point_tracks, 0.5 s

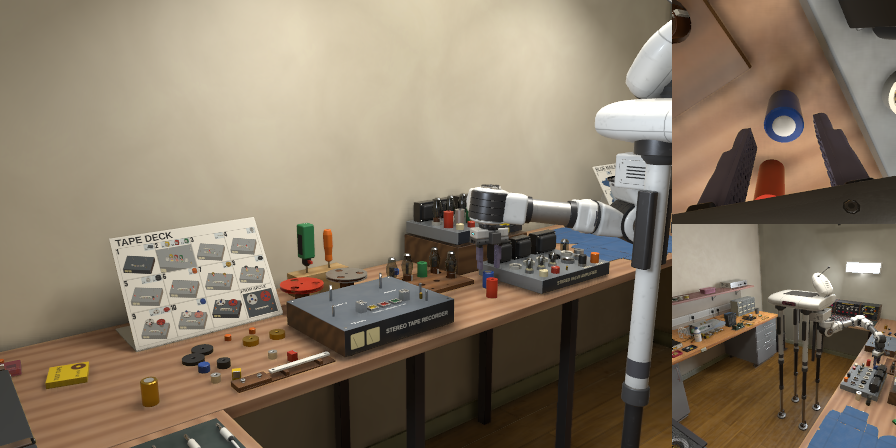R 482 129 1914, 3 98 21, 96 -9 27, 48. Base. Camera 610, -3 -98 -21
0: (488.3, 226.8, 1.889)
1: (477.7, 265.0, 1.905)
2: (497.1, 262.7, 1.923)
base: (0.000, 0.000, 0.000)

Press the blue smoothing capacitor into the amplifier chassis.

0: (488.0, 238.3, 1.897)
1: (477.4, 276.2, 1.912)
2: (496.7, 273.9, 1.931)
